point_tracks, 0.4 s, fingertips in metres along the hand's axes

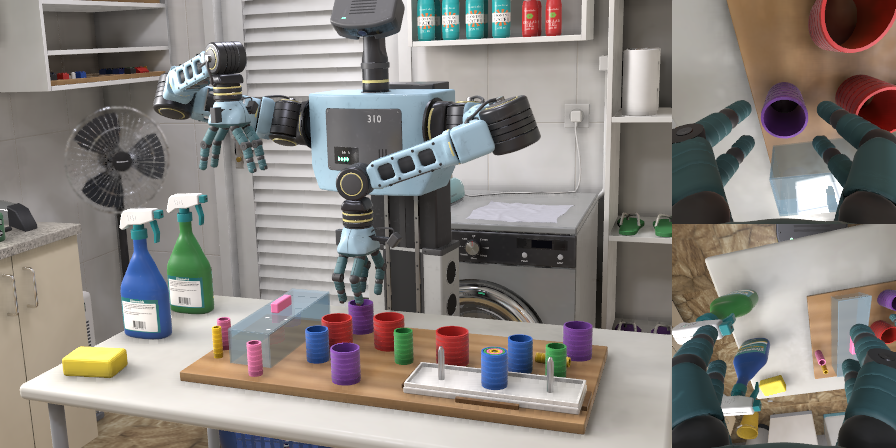R -218 -127 1811, 4 98 21, 85 8 -53, 112, tips 19 -66 131, 19 66 131, -19 66 131, -19 -66 131. L 48 134 1688, 4 98 21, -53 20 -83, 56, tips 19 36 131, 19 -36 131, -19 -37 131, -19 36 131. Base. Camera 1414, -4 -98 -21
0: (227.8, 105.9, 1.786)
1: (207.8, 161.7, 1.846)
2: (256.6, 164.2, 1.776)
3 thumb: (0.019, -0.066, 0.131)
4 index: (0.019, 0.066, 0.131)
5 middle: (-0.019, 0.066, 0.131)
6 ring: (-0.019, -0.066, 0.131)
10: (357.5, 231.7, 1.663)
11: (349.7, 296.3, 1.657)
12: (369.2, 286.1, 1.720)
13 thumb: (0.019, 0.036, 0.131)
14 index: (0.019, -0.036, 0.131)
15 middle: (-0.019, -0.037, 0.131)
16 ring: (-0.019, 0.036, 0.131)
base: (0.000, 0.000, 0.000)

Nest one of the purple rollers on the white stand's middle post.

0: (227.7, 105.9, 1.786)
1: (207.7, 161.8, 1.846)
2: (256.5, 164.3, 1.776)
10: (357.9, 244.2, 1.668)
11: (352.2, 307.5, 1.668)
12: (367.6, 299.2, 1.718)
13 thumb: (0.019, 0.028, 0.131)
14 index: (0.019, -0.028, 0.131)
15 middle: (-0.019, -0.028, 0.131)
16 ring: (-0.019, 0.028, 0.131)
